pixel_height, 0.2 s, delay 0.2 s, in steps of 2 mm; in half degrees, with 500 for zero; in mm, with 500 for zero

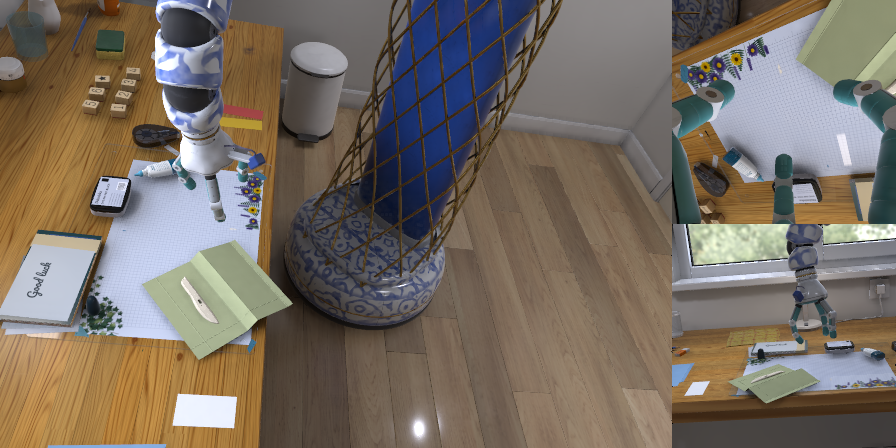R -80 705 730, 18 97 16, -72 24 -65, 90, tips 0 -53 147, 46 26 147, -46 26 147. Camera 1583, 14 71 69, 98 -19 0

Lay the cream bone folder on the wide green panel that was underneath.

done
